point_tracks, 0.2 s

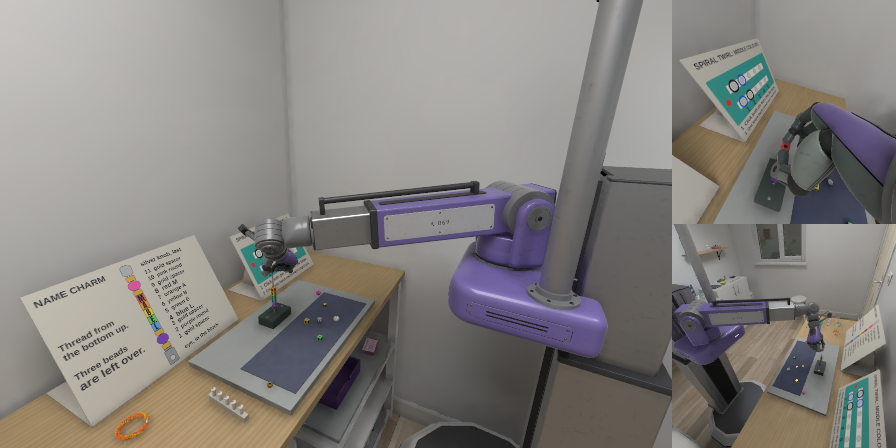R -192 144 941, -40 78 49, 50 -27 83, 0, tips 17 35 104, 19 58 104, 7 34 80, -8 30 72, -18 32 65. Camera 1398, 0 -95 -30
0: (283.1, 241.3, 0.882)
1: (268.0, 272.9, 0.932)
2: (272.5, 270.3, 0.949)
3: (0.017, 0.035, 0.104)
4: (0.019, 0.058, 0.104)
5: (0.007, 0.034, 0.080)
6: (-0.008, 0.030, 0.072)
7: (-0.018, 0.032, 0.065)

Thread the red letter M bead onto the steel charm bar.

0: (283.6, 243.2, 0.884)
1: (268.5, 274.7, 0.934)
2: (273.0, 272.0, 0.951)
3: (0.017, 0.037, 0.103)
4: (0.020, 0.056, 0.102)
7: (-0.017, 0.032, 0.065)
